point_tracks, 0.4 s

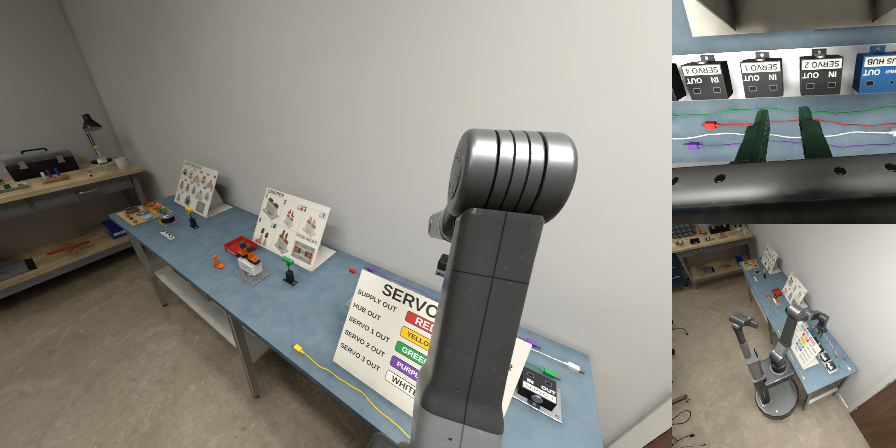R 336 210 724, 2 88 48, -83 -26 50, 28. Base. Camera 755, 0 -87 -50
0: (461.0, 262.5, 0.666)
1: (460.7, 299.3, 0.712)
2: (442.9, 292.6, 0.736)
base: (0.000, 0.000, 0.000)

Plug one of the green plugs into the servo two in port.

0: (477.4, 273.7, 0.697)
1: (488.2, 310.6, 0.722)
2: (468.4, 310.2, 0.738)
